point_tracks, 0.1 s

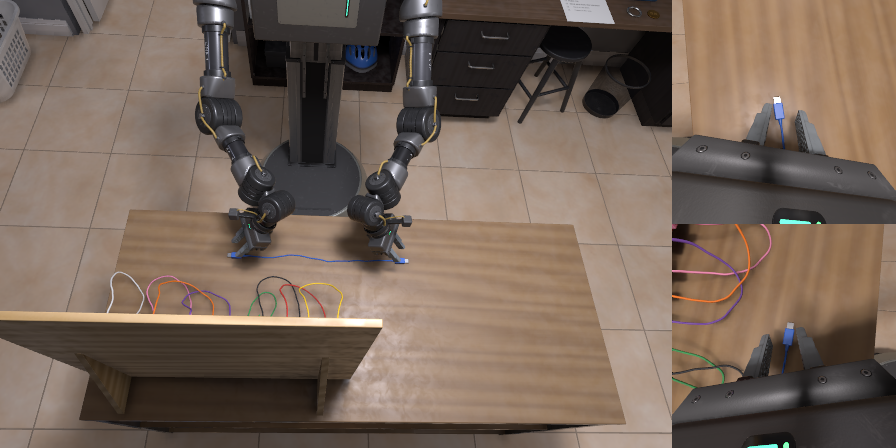R -279 64 1289, -61 53 59, -33 -85 41, 35. L 181 82 1314, 50 56 66, -34 83 -44, 34. Base. Camera 1261, 7 -46 -89
0: (258.9, 223.5, 1.218)
1: (239.8, 254.0, 1.278)
2: (235.0, 237.3, 1.301)
10: (379.2, 228.4, 1.235)
11: (394.6, 259.2, 1.302)
12: (399.8, 243.4, 1.326)
base: (0.000, 0.000, 0.000)

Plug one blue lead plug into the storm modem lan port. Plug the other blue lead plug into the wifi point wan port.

0: (259.2, 227.2, 1.227)
1: (239.7, 256.0, 1.290)
2: (236.4, 239.1, 1.313)
10: (379.2, 232.7, 1.245)
11: (394.9, 261.9, 1.315)
12: (398.8, 245.8, 1.339)
